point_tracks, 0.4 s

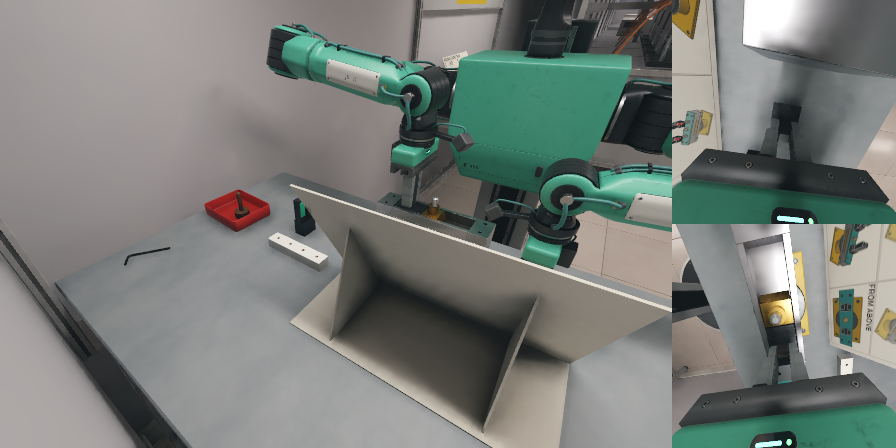R 155 -54 671, 2 83 55, -60 45 -66, 16. L 356 117 600, 2 83 55, 60 -45 66, 16. Base. Camera 474, -2 -83 -55
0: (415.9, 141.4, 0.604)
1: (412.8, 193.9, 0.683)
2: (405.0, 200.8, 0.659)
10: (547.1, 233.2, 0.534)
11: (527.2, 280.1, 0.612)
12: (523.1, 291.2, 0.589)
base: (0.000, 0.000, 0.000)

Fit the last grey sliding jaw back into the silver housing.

0: (415.9, 142.4, 0.605)
1: (415.3, 192.5, 0.691)
2: (402.3, 204.0, 0.652)
10: (547.4, 233.0, 0.534)
11: (526.4, 282.3, 0.607)
12: (524.2, 288.5, 0.594)
